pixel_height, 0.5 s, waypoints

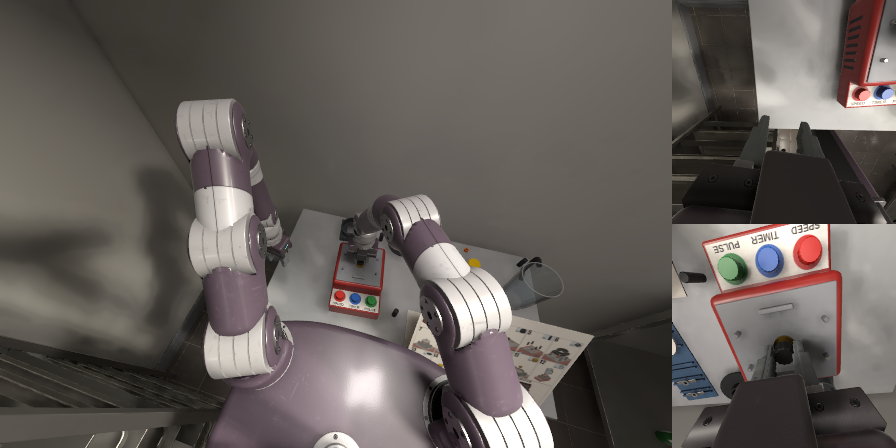R 89 813 431, 1 100 -1, -98 1 18, 26. L -180 714 384, 0 100 0, 91 0 -43, 39. Base. Camera 965, 0 81 59, 100 0 0

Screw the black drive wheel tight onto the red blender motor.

R360260144500500500474 L278258251 B500500500
